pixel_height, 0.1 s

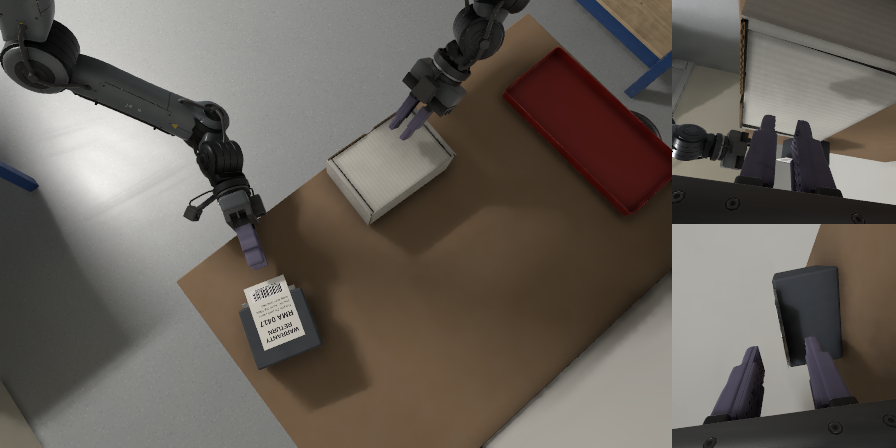R -141 864 142, 36 4 -93, -1 100 3, 40. L 127 821 384, -49 74 -45, 68 0 -74, 18. Base. Camera 939, 0 97 24, 100 0 0

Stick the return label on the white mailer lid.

R260271075 L401127118 B500500500
